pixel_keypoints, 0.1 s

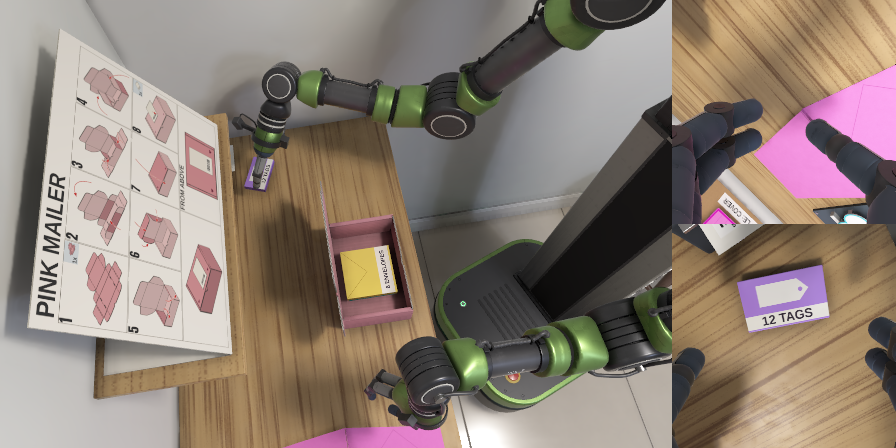R -167 -153 1246, -16 34 93, 30 -88 37, 114, tips 0 -66 146, 12 65 146, -12 65 146. L 91 321 948, -39 26 88, 67 74 7, 30, tips 0 24 145, 12 -23 147, -12 -23 146. Base. Camera 1966, -5 -43 -90

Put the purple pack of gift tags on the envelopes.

R417361522409438516426366521t500500500i500500500m500500500 L583765500558776500538744500t500500500i500500500m500499500 B500500500
